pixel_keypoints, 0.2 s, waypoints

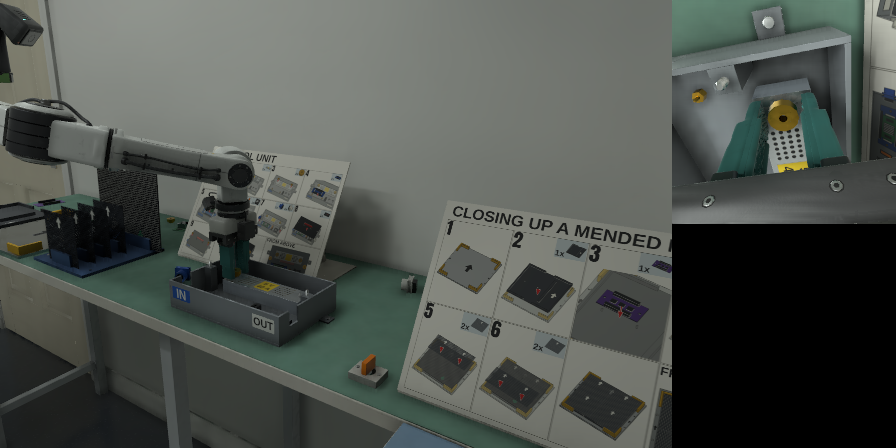R -215 98 1070, -2 96 29, 54 -23 81, 31. Base. Camera 452, 1 -96 -29

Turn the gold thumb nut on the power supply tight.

R397485500396568512403564488 B500500500
